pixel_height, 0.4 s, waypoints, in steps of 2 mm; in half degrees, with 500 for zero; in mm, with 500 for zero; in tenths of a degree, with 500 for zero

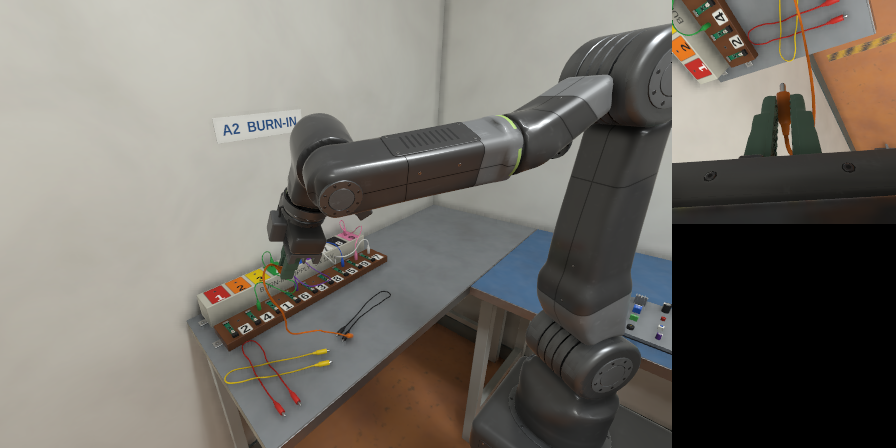R -102 264 445, -36 89 26, 26 37 -89, 10. Base. Camera 1406, -3 39 92, 100 7 0

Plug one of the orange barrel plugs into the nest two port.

R262242592475528521490 B500500500
